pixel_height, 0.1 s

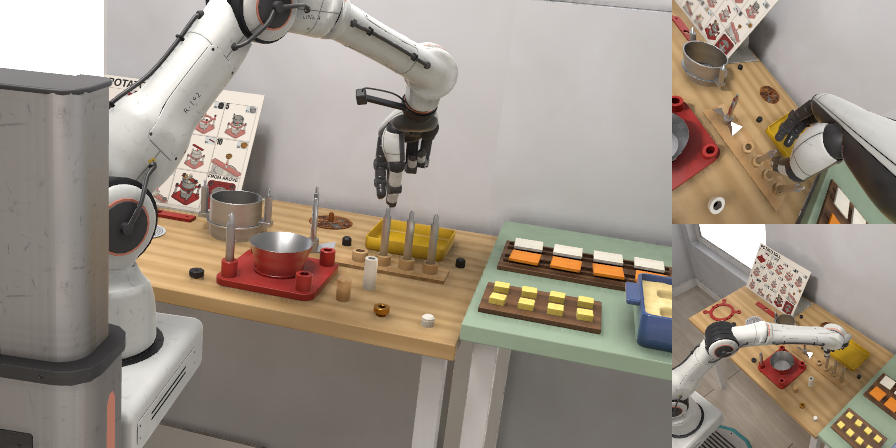R 141 439 1631, 0 100 0, -10 0 99, 28, tips 21 42 177, 34 91 178, 9 91 178, -14 57 94, -30 55 85. Base. Camera 596, 2 30 95, 100 -8 0

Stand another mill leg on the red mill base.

R388196148t500500500i500500500m500499500r500501499l501500500
